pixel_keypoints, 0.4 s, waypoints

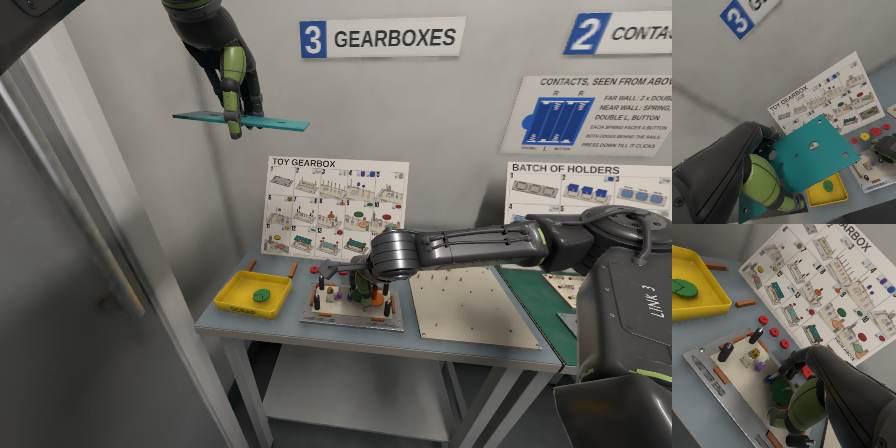R 57 162 556, 1 85 52, -19 -51 84, 49, tips 15 15 124, 24 79 125, 6 79 125, -10 41 62, -22 40 55. L -138 -154 372, 1 87 49, 0 49 -87, 76, tips 14 -3 125, 21 -95 126, 4 -93 125, -12 -93 121, -27 -97 106. Base. Camera 445, 0 -87 -50

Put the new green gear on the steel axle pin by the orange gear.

R526533484529616480520579492t500500500i500500500m500501500r500500503l501499504 L393202500400355519418345484t500486501i500510501m500500500r500503500l500495498 B500500500
